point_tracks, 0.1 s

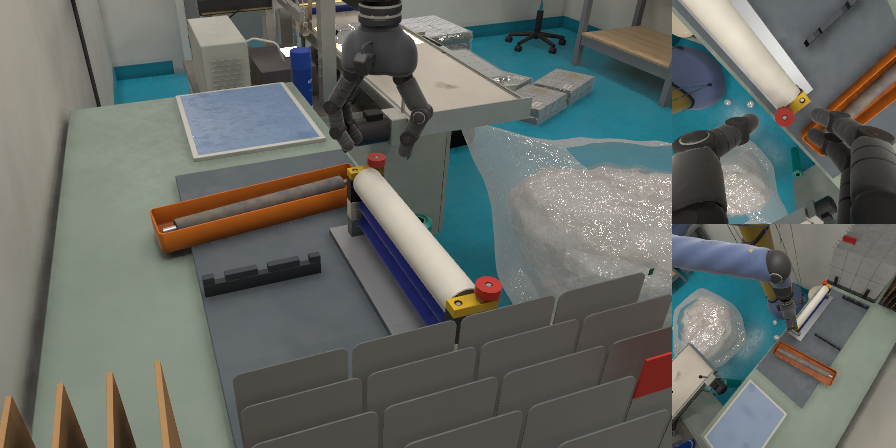R 64 -130 924, 2 84 53, -90 -21 37, 67, tips 0 -45 177, 15 44 178, -15 43 178. Base. Camera 1442, -2 -84 -54
0: (378.1, 62.5, 0.859)
1: (403.1, 143.7, 0.908)
2: (351.1, 134.6, 0.940)
3: (0.000, -0.045, 0.177)
4: (0.015, 0.044, 0.178)
5: (-0.015, 0.043, 0.178)
base: (0.000, 0.000, 0.000)

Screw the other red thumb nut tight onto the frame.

0: (375.9, 35.6, 0.839)
1: (404.7, 117.2, 0.896)
2: (345.5, 114.4, 0.911)
3: (0.000, -0.047, 0.177)
4: (0.015, 0.045, 0.178)
5: (-0.015, 0.046, 0.178)
base: (0.000, 0.000, 0.001)
